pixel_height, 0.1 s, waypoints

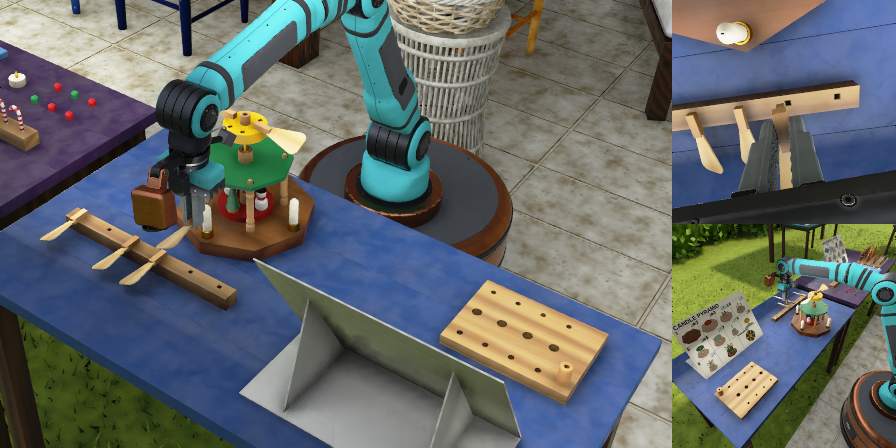R -205 1088 1379, 0 100 0, 87 0 -49, 11. Camera 1230, 3 62 78, 100 -5 0

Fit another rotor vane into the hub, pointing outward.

R201187188499491500489
